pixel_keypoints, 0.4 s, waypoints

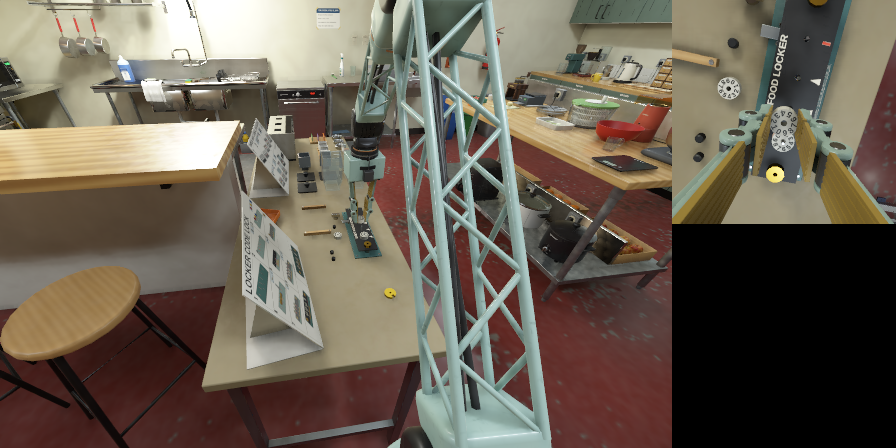R 92 -33 1025, 0 80 59, 98 -13 18, 29. Base. Head -31 36. Camera 680, 0 -81 -59

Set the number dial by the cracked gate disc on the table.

R507453471504496476510495470 B500500500
